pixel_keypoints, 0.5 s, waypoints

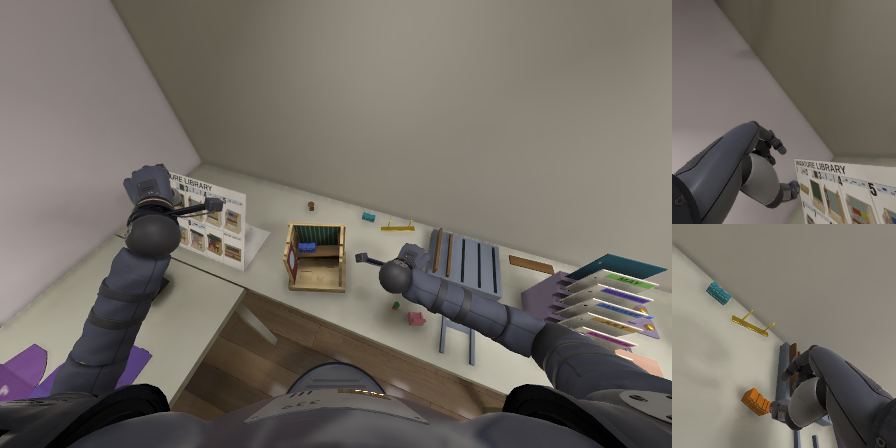R 225 129 700, 28 52 81, 48 -80 34, 20, tips 15 22 124, 15 71 125, 6 43 74, -10 40 66, -21 39 60. L -396 -90 542, -35 -5 93, 35 92 18, 28, tips 14 -18 124, 15 -76 126, 6 -44 74, -10 -40 66, -21 -39 60. Base. Head 0 52. Camera 724, 0 -62 -79

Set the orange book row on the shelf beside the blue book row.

R570543537569576529575557531t500500500i499500499m500500500r500500500l500500500 L316433500340455499333431502t500500500i500500500m500500500r500500500l500500500 B500500500
